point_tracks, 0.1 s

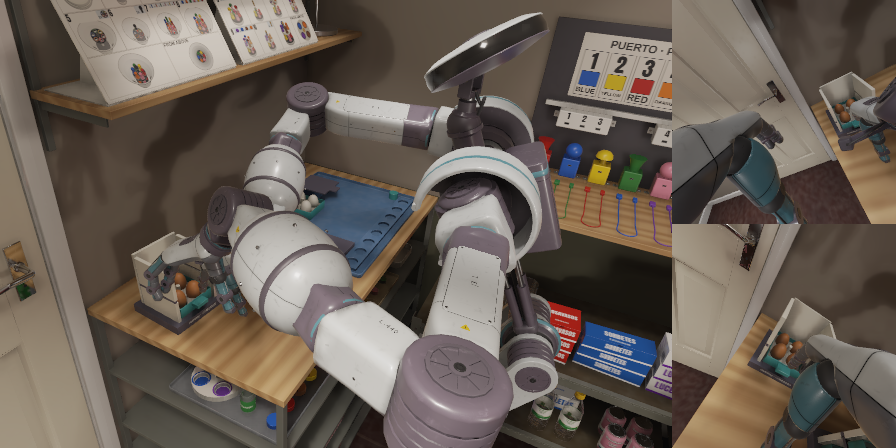R -289 189 1265, -6 86 51, -81 -34 48, 85, tips 21 -13 152, 22 130 153, 9 55 93. L -274 141 966, -6 86 51, 96 20 -22, 119, tips 22 14 152, 30 -130 154, 6 -130 154. Base. Camera 931, 5 -86 -51
0: (218.0, 258.5, 1.204)
1: (235.9, 306.0, 1.240)
2: (206.8, 289.0, 1.291)
3: (0.021, -0.013, 0.152)
4: (0.022, 0.130, 0.153)
5: (0.009, 0.055, 0.093)
10: (188.6, 243.8, 0.905)
11: (226.4, 304.1, 0.951)
12: (162.3, 287.4, 0.981)
13: (0.022, 0.014, 0.152)
14: (0.030, -0.130, 0.154)
15: (0.006, -0.130, 0.154)
base: (0.000, 0.000, 0.000)

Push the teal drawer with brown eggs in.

0: (216.9, 258.7, 1.207)
1: (234.4, 305.9, 1.245)
2: (205.2, 288.6, 1.294)
3: (0.021, -0.014, 0.152)
4: (0.022, 0.129, 0.153)
5: (0.009, 0.055, 0.094)
